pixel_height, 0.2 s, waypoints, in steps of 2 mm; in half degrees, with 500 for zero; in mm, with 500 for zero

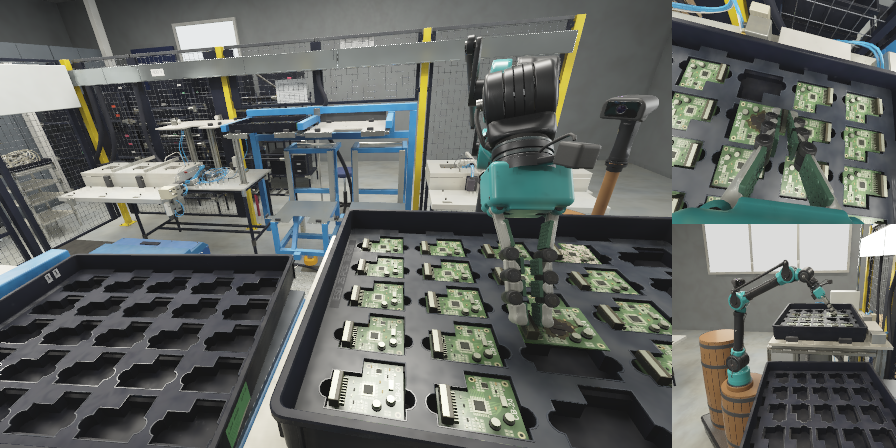R 199 238 254, -11 79 -60, -98 1 19, 10. Camera 1583, -2 44 90, 100 6 0

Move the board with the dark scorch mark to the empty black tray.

R485281681499499500490
